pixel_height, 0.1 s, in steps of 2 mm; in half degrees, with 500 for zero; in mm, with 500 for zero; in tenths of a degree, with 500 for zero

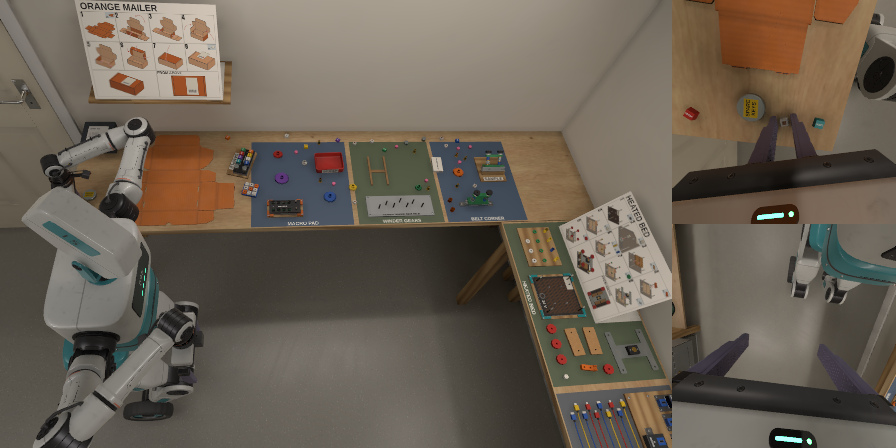R -267 1330 344, 0 100 0, -8 0 100, 128. L -823 1582 956, 0 100 0, 35 0 -94, 25. Base. Camera 2394, 8 86 51, 100 -10 0

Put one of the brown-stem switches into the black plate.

R193353532 L080206407500500500500 B500500500
